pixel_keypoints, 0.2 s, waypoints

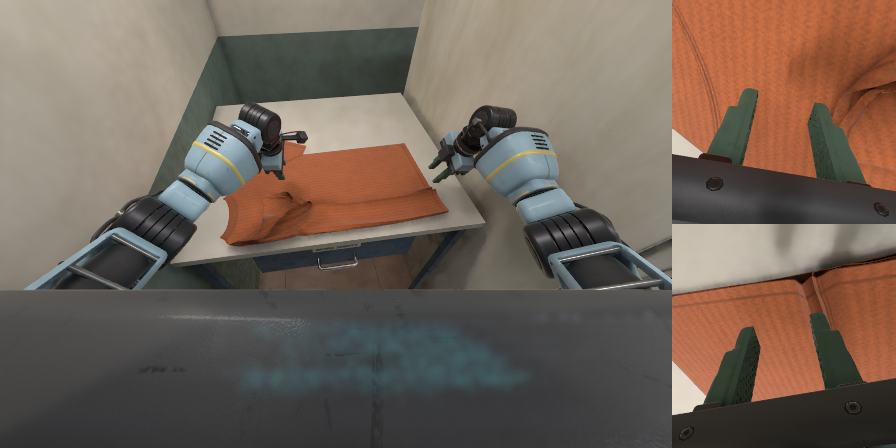R 312 -161 718, -23 34 91, 12 94 -32, 40. L -170 -171 717, 0 27 96, 1 96 -27, 40. Base. Head 0 54. Camera 714, 0 -58 -81

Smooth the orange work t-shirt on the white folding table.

R624392496596423493601443492 L431387506441436497442417501 B500500500 E500500
